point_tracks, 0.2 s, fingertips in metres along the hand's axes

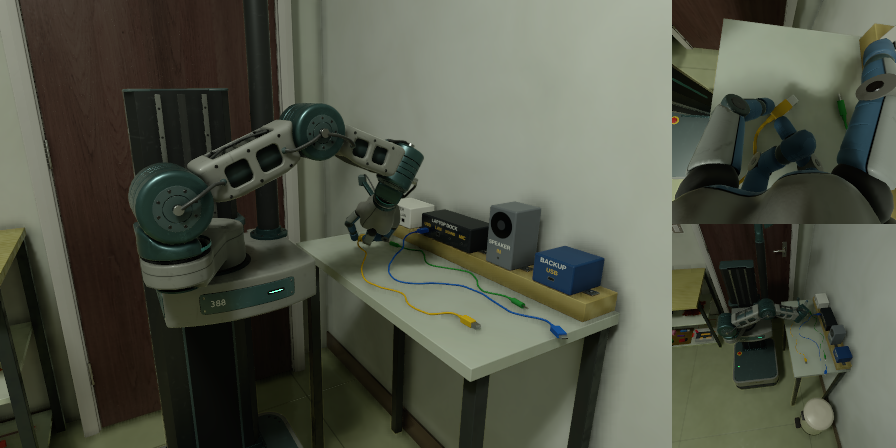R 82 41 1181, -21 58 79, 93 36 -2, 7, tips 0 -30 160, 118 0 143, 0 -4 148, 24 0 99. Base. Camera 421, -1 -96 -28
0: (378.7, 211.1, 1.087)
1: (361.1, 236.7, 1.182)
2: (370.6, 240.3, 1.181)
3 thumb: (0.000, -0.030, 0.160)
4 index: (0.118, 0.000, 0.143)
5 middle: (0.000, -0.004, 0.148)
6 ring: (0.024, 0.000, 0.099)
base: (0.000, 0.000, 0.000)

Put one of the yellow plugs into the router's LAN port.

0: (378.1, 207.7, 1.104)
1: (366.8, 233.0, 1.203)
2: (373.6, 236.0, 1.200)
3 thumb: (0.000, -0.020, 0.157)
5 middle: (0.000, -0.012, 0.143)
6 ring: (0.023, 0.000, 0.099)
